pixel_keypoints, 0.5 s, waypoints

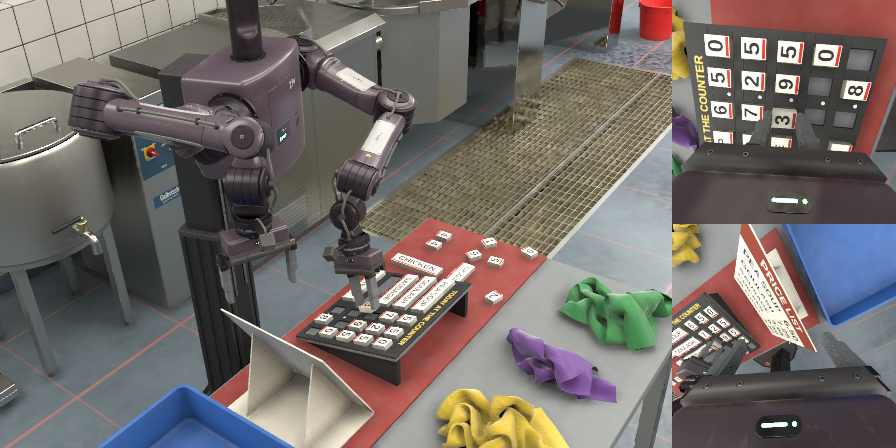R -135 110 1400, 5 85 53, -89 28 -35, 110. L 69 173 1712, 21 95 22, -73 -1 69, 33. Base. Camera 1145, -6 -85 -53

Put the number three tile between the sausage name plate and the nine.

R417506500 L520542500524617498539620502 B500500500
